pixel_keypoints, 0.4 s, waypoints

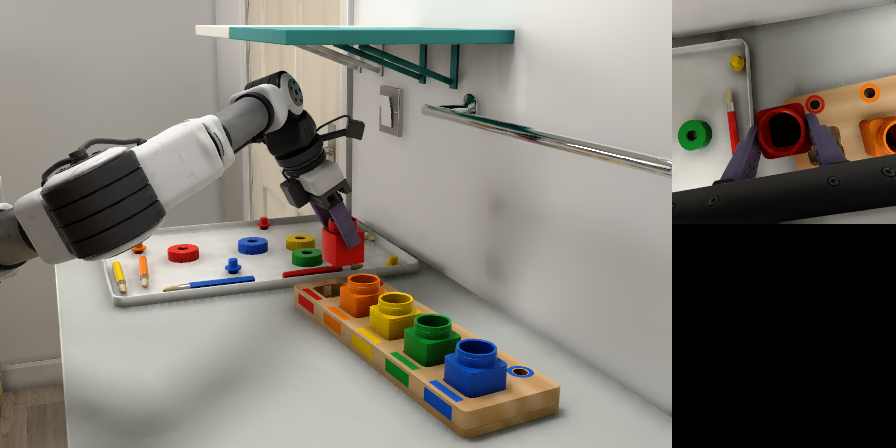R 9 14 1117, 41 80 43, 46 23 -86, 49. Base. Camera 402, 1 -97 -26

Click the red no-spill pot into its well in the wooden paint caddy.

R460438451486535452506553456 B500500500
